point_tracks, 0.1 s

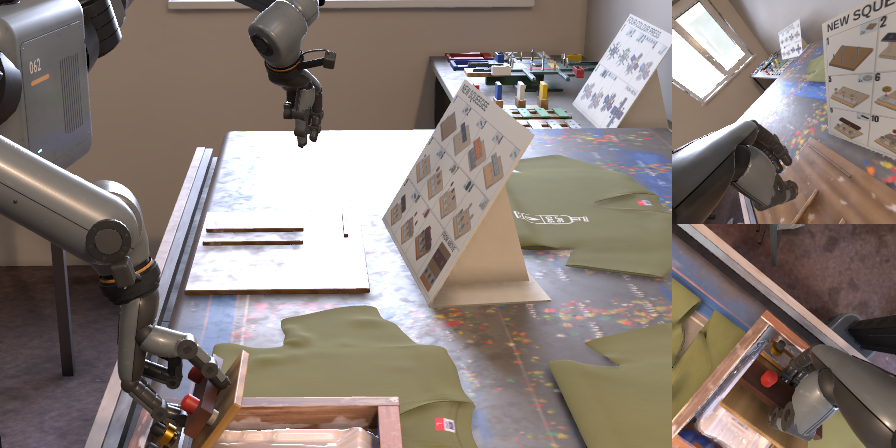R -143 186 1216, 82 55 19, -58 78 24, 30, tips 17 23 123, 26 69 125, 6 69 125, -14 43 56. L -52 -153 1930, -1 95 32, -26 31 -91, 21, tips 17 -28 124, 25 -65 125, 6 -65 125, -13 -40 67. Base. Camera 657, 0 -95 -32
0: (108.7, 336.3, 1.194)
1: (215.7, 377.6, 1.210)
2: (190.5, 411.6, 1.222)
3: (0.017, 0.023, 0.123)
4: (0.026, 0.069, 0.125)
5: (0.006, 0.069, 0.125)
6: (-0.014, 0.043, 0.056)
10: (304.6, 65.2, 1.891)
11: (301.3, 137.2, 1.911)
12: (308.1, 131.6, 1.948)
13: (0.017, -0.028, 0.124)
14: (0.025, -0.065, 0.125)
15: (0.006, -0.065, 0.125)
16: (-0.013, -0.040, 0.067)
base: (0.000, 0.000, 0.000)

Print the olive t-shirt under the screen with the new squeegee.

0: (112.2, 343.9, 1.197)
1: (218.1, 383.6, 1.213)
2: (202.4, 408.4, 1.222)
3: (0.020, 0.054, 0.113)
4: (0.024, 0.050, 0.118)
5: (0.006, 0.055, 0.119)
6: (-0.013, 0.043, 0.057)
10: (304.5, 65.3, 1.891)
11: (301.2, 137.2, 1.911)
12: (308.1, 131.6, 1.949)
16: (-0.013, -0.040, 0.066)
